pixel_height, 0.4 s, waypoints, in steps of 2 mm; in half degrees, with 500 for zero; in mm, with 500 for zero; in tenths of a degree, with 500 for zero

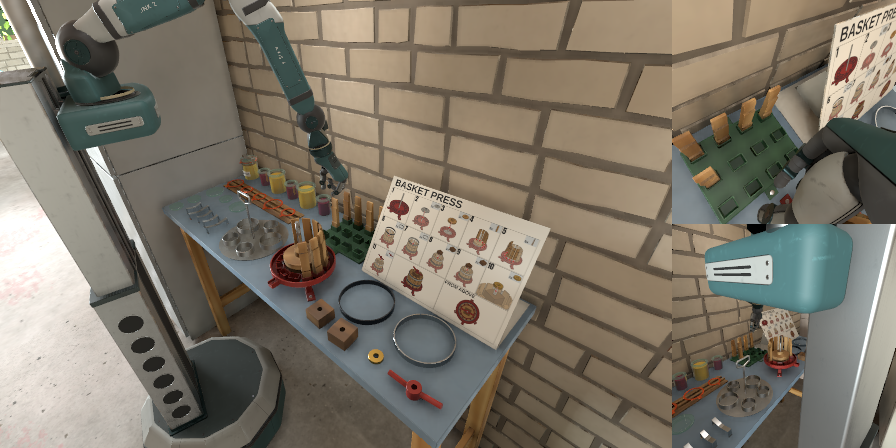R -56 500 958, -34 88 33, 80 46 -40, 10, tips 15 29 124, 16 65 125, 7 43 74. Base. Camera 1535, -4 55 84, 100 7 0

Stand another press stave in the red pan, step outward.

R330188509485434473501t500500500i500500500m500500500
